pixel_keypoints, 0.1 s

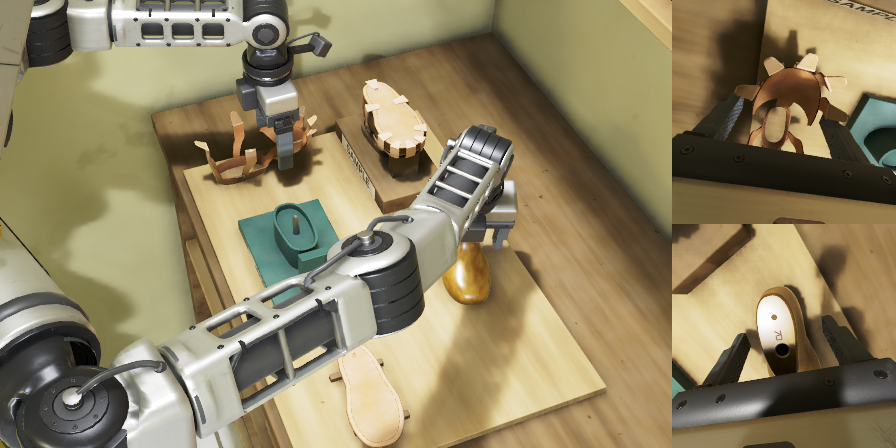R 171 21 1308, 0 48 88, 100 0 -1, 85. L -90 -124 1408, 1 68 73, 36 68 -64, 90. Base. Camera 1004, 0 -68 -73

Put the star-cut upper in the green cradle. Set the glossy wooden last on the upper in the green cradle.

R635460502586525502662525502 L433277501450409501426339501
